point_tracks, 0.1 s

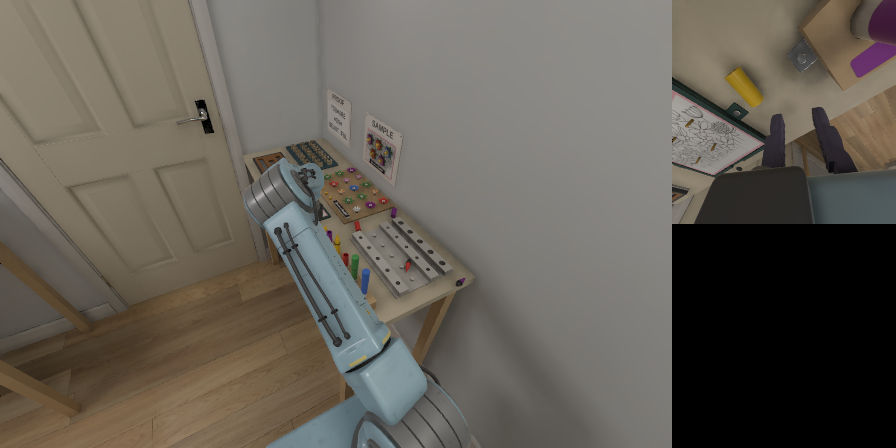R -85 16 946, -1 74 67, -6 67 -74, 29. Camera 664, 0 -75 -66
0: (307.5, 199.0, 0.865)
1: (310.5, 222.9, 0.964)
2: (308.7, 232.9, 0.927)

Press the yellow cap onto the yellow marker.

0: (310.6, 194.2, 0.870)
1: (312.9, 218.4, 0.969)
2: (312.5, 228.2, 0.933)
